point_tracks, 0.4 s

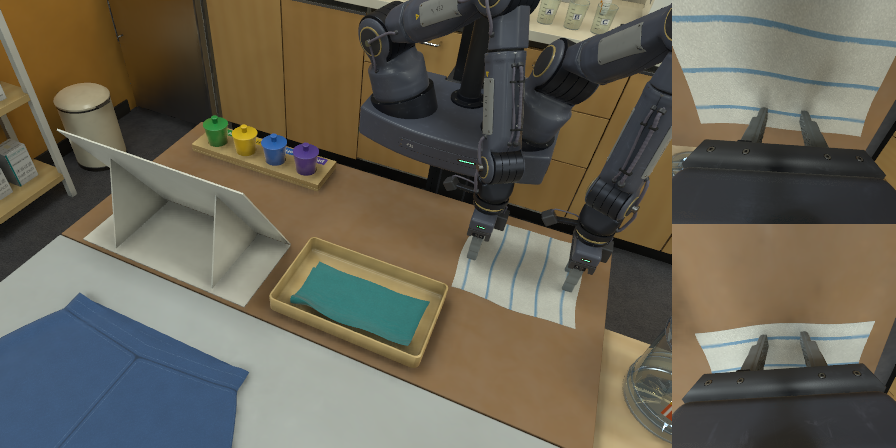R 312 49 1137, -4 72 69, 41 -62 67, 46. L 497 112 1079, -3 73 69, 41 -62 67, 46. Base. Camera 822, 3 -73 -69
0: (487.3, 204.9, 1.055)
1: (471.0, 254.8, 1.115)
2: (477.6, 235.6, 1.160)
10: (589.8, 235.6, 0.997)
11: (570.5, 265.2, 1.102)
12: (567.4, 286.7, 1.057)
base: (0.000, 0.000, 0.000)

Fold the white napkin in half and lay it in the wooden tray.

0: (486.8, 205.8, 1.056)
1: (471.0, 254.3, 1.120)
2: (476.9, 237.6, 1.158)
10: (589.5, 236.5, 0.999)
11: (570.0, 267.1, 1.101)
12: (567.2, 286.1, 1.062)
